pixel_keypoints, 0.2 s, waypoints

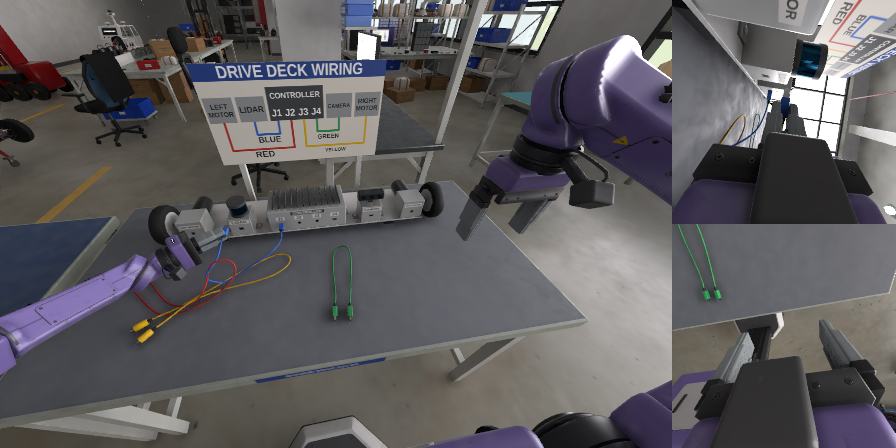R 271 5 389, 0 73 68, 99 -11 12, 94. L -344 32 666, 74 -44 51, 3 -73 -68, 11. Base. Camera 1378, 0 -73 -68

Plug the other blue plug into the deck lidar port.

R696409500 L340544506382508512384515501
